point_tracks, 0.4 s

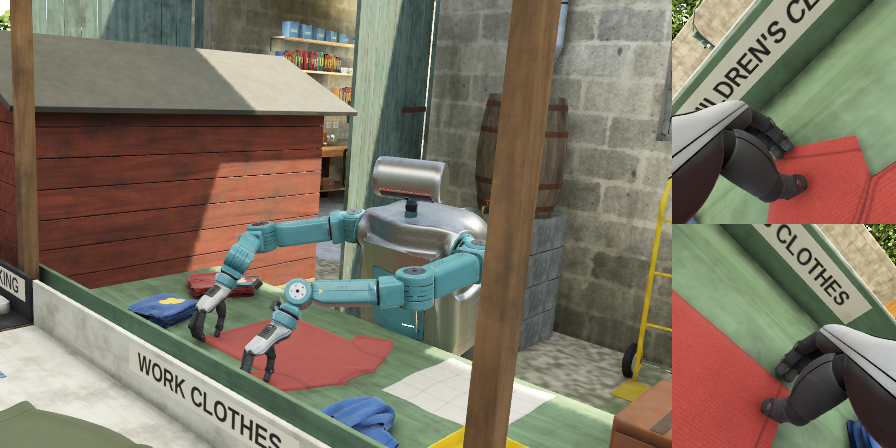R -346 303 1863, -7 98 21, -69 10 -71, 33, tips 15 23 124, 21 71 125, 4 72 125. L -183 368 1611, -6 98 20, 69 -11 72, 33, tips 15 -23 124, 21 -71 126, 4 -71 126. Base. Camera 718, 6 -98 -20
0: (209.6, 291.8, 1.838)
1: (216.4, 331.6, 1.882)
2: (200.3, 335.9, 1.844)
3: (0.015, 0.023, 0.124)
4: (0.021, 0.071, 0.125)
5: (0.004, 0.072, 0.125)
10: (259.4, 330.6, 1.587)
11: (266.2, 375.6, 1.630)
12: (248.7, 381.7, 1.592)
13: (0.015, -0.023, 0.124)
14: (0.021, -0.071, 0.126)
15: (0.004, -0.071, 0.126)
base: (0.000, 0.000, 0.000)

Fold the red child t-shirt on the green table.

0: (209.6, 294.5, 1.840)
1: (216.5, 334.2, 1.884)
2: (200.2, 338.6, 1.846)
5: (0.004, 0.071, 0.125)
10: (259.3, 333.4, 1.588)
11: (266.1, 378.3, 1.631)
12: (248.6, 384.5, 1.593)
13: (0.016, -0.023, 0.125)
15: (0.003, -0.071, 0.125)
